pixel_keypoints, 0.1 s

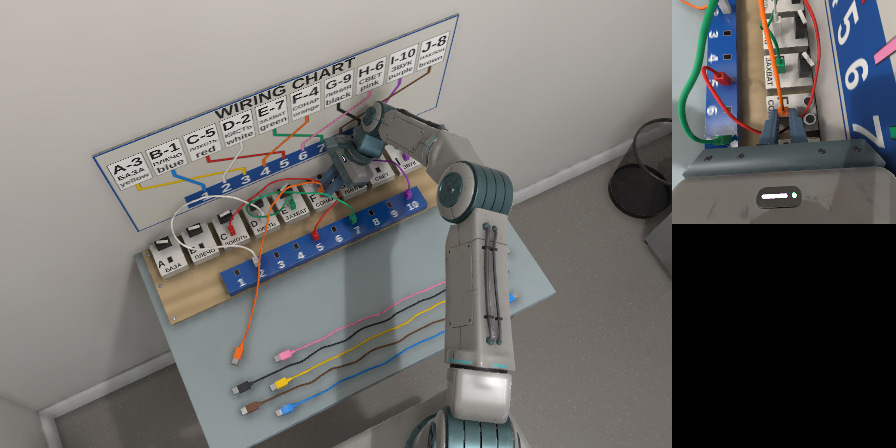R -23 -79 1485, -54 56 63, -44 -82 36, 14. Base. Camera 1358, 1 -43 -90

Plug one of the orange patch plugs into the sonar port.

R519394499493457498485433500 B500500500
